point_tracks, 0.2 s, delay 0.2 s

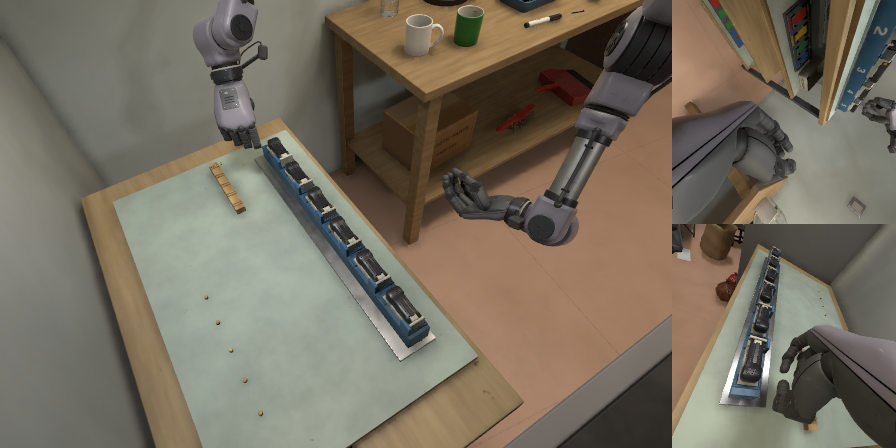R -180 -182 943, 10 51 85, 18 83 -52, 2, tips 16 33 108, 22 58 109, 5 43 74, -11 40 65, -27 38 59. L 251 -102 913, -55 -82 17, 45 -46 -76, 10, tips 15 -34 124, 22 -59 125, 5 -59 125, -12 -60 122, -31 -61 110. Base. Camera 707, -5 -62 -78
0: (237.8, 99.3, 0.840)
1: (253.2, 136.9, 0.948)
2: (254.0, 144.3, 0.937)
3: (0.016, 0.033, 0.108)
4: (0.022, 0.058, 0.109)
5: (0.005, 0.043, 0.074)
6: (-0.011, 0.040, 0.065)
7: (-0.027, 0.038, 0.059)
10: (486.1, 221.4, 0.892)
11: (456.8, 171.7, 0.901)
12: (447.6, 179.2, 0.924)
13: (0.015, -0.034, 0.124)
14: (0.022, -0.059, 0.125)
15: (0.005, -0.059, 0.125)
16: (-0.012, -0.060, 0.122)
17: (-0.031, -0.061, 0.110)
base: (0.000, 0.000, 0.000)

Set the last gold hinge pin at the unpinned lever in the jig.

0: (230.8, 99.5, 0.843)
1: (249.0, 137.6, 0.950)
2: (244.0, 145.0, 0.939)
4: (0.022, 0.060, 0.110)
5: (0.005, 0.044, 0.075)
6: (-0.011, 0.040, 0.066)
7: (-0.027, 0.038, 0.060)
10: (486.2, 221.5, 0.892)
11: (456.9, 171.8, 0.901)
12: (447.8, 179.3, 0.924)
13: (0.015, -0.035, 0.124)
